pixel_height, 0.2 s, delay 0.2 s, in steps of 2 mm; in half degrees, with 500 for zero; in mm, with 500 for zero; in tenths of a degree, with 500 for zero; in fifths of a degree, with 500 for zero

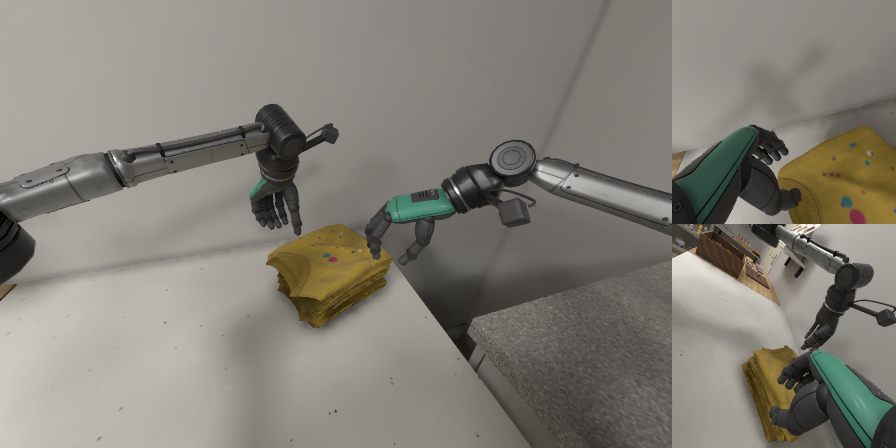R 98 285 351, -20 98 5, -96 -21 20, 32, tips 15 23 124, 21 70 126, 4 71 126, -13 71 122, -28 73 109. L -99 292 461, 18 98 -7, 61 -17 -77, 49, tips 15 -15 125, 21 -79 126, 4 -79 126, -13 -80 122, -28 -82 109. Base. Head -2 22. Camera 1270, 0 53 85, 100 -1 0

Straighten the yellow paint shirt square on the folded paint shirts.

R390254492500500500499t500500500i500500500m500500500r500500500l500500500 L296225480501499495510t500505500i500495500m500495500r500495500l500495500 B500500500
